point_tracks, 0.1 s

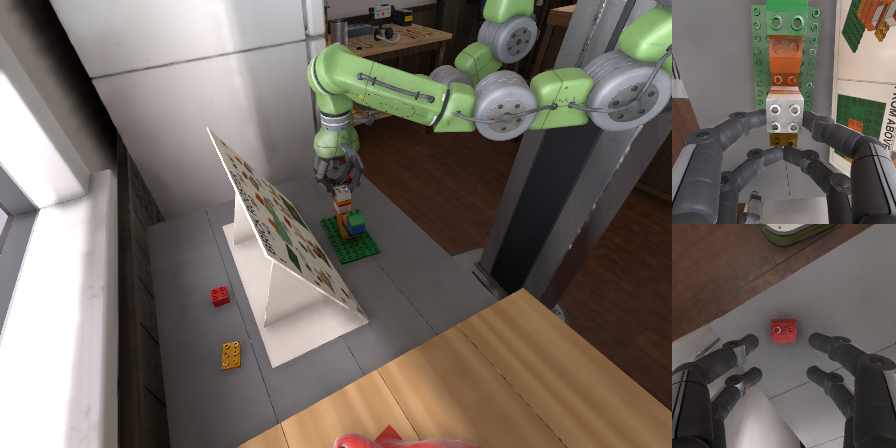R 19 -180 947, 5 75 66, -1 66 -75, 46, tips 19 -31 147, 18 31 146, -18 30 147, -18 -31 146. L 6 -90 771, 4 75 66, -94 26 -23, 25, tips 18 20 146, 18 -21 146, -18 -6 141, -18 5 141. Base. Camera 559, -5 -75 -66
0: (339.7, 120.3, 0.868)
1: (341.6, 154.4, 0.972)
2: (341.7, 166.3, 0.922)
3: (0.019, -0.031, 0.147)
4: (0.018, 0.031, 0.146)
5: (-0.018, 0.030, 0.147)
6: (-0.018, -0.031, 0.146)
10: (335.4, 137.5, 0.691)
11: (328.5, 186.9, 0.766)
12: (346.6, 182.5, 0.776)
13: (0.018, 0.020, 0.146)
14: (0.018, -0.021, 0.146)
15: (-0.018, -0.006, 0.141)
16: (-0.018, 0.005, 0.141)
base: (0.000, 0.000, 0.000)

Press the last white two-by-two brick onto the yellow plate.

0: (339.6, 120.4, 0.868)
1: (341.5, 154.5, 0.972)
2: (341.6, 166.5, 0.922)
4: (0.018, 0.031, 0.147)
6: (-0.018, -0.031, 0.147)
10: (337.3, 143.7, 0.695)
11: (333.7, 191.3, 0.772)
12: (345.7, 188.2, 0.779)
13: (0.018, 0.002, 0.139)
14: (0.018, 0.006, 0.135)
15: (-0.018, 0.004, 0.136)
16: (-0.018, -0.005, 0.136)
